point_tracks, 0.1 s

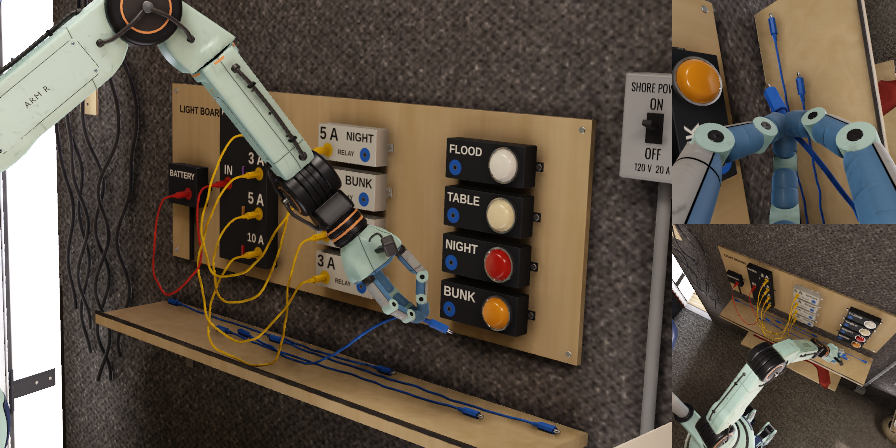R 122 130 1644, 65 76 9, -76 63 19, 0, tips 0 -5 145, 6 3 145, -5 4 147. Base. Camera 583, 2 -98 -18
0: (365.3, 249.8, 1.633)
1: (422.7, 306.7, 1.642)
2: (412.3, 314.9, 1.646)
3: (0.000, -0.005, 0.145)
4: (0.006, 0.003, 0.145)
5: (-0.005, 0.004, 0.147)
base: (0.000, 0.000, 0.000)

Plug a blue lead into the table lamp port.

0: (373.2, 228.3, 1.584)
1: (438.5, 279.6, 1.601)
2: (416.8, 297.9, 1.607)
3: (0.000, 0.014, 0.134)
4: (-0.016, -0.009, 0.128)
5: (0.021, -0.012, 0.126)
